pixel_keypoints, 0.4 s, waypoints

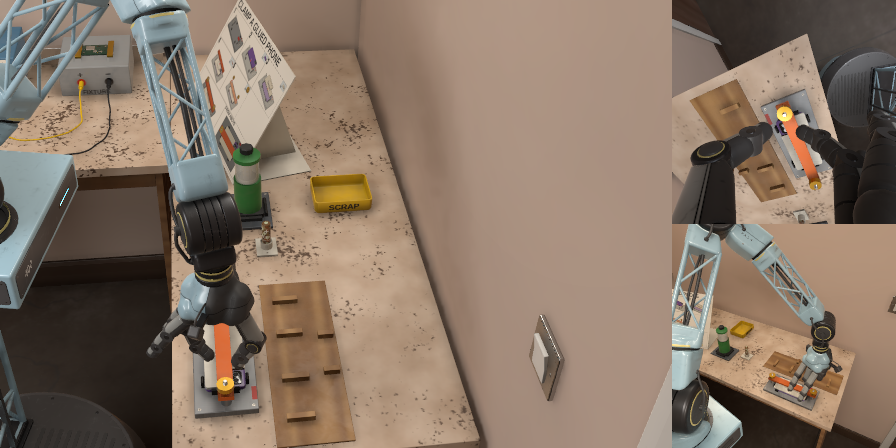R -189 216 1495, -1 78 62, -96 -19 23, 31, tips 0 -28 175, 30 112 167, 0 26 178, -30 111 168. Camera 2114, 4 -77 -64

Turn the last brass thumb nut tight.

R356566484399654472353649485t500481500i500512491m500518501r500513490
